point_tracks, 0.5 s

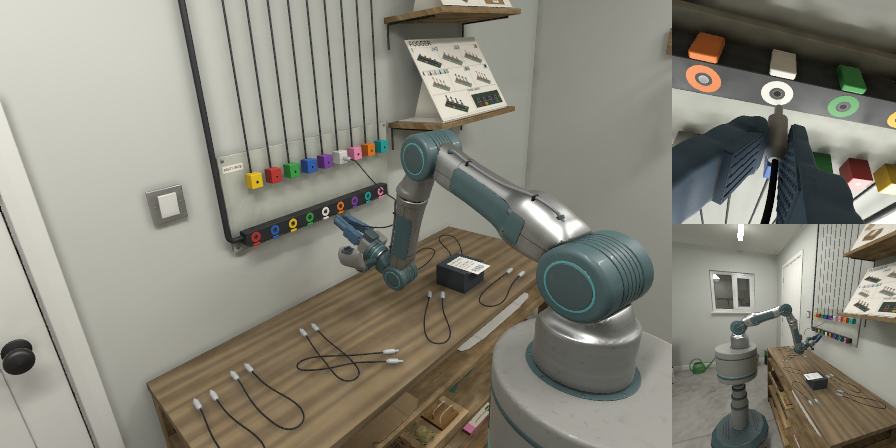R 10 -12 1258, -69 -61 39, -66 30 -69, 12. Base. Camera 716, -9 -93 -35
0: (366.7, 244.0, 1.211)
1: (341.8, 217.6, 1.269)
2: (334.9, 220.8, 1.247)
base: (0.000, 0.000, 0.000)

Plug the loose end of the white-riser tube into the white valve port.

0: (364.1, 244.4, 1.219)
1: (338.7, 216.9, 1.266)
2: (334.4, 218.9, 1.252)
